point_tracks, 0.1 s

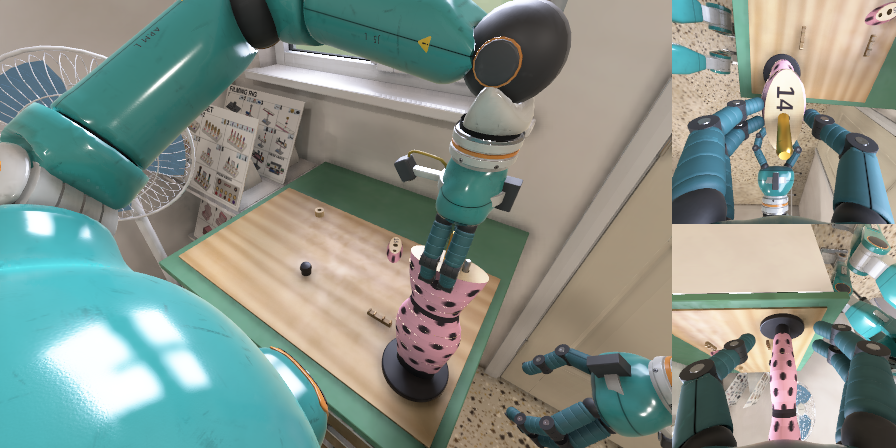R 265 232 413, -46 45 77, -56 52 -64, 64, tips 0 -41 145, 12 40 147, -12 40 147. L 143 48 384, 2 77 64, 57 -54 63, 43, tips 0 30 145, 12 -29 146, -12 -30 147. Base. Camera 564, -1 -78 -63
0: (634.7, 389.4, 0.321)
1: (532.4, 366.5, 0.440)
2: (523.2, 420.9, 0.386)
3: (0.000, -0.041, 0.145)
4: (0.012, 0.040, 0.147)
5: (-0.012, 0.040, 0.147)
10: (471.8, 180.3, 0.308)
11: (454.3, 246.6, 0.404)
12: (437.9, 276.8, 0.365)
13: (0.000, 0.030, 0.145)
14: (0.012, -0.029, 0.146)
15: (-0.012, -0.030, 0.147)
base: (0.000, 0.000, 0.000)

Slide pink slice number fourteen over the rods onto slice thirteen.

0: (634.6, 389.5, 0.321)
1: (532.3, 366.4, 0.440)
2: (523.2, 421.0, 0.386)
10: (471.5, 181.5, 0.308)
11: (454.6, 246.3, 0.406)
12: (437.0, 278.8, 0.364)
13: (0.000, 0.032, 0.145)
14: (0.012, -0.033, 0.146)
15: (-0.012, -0.033, 0.147)
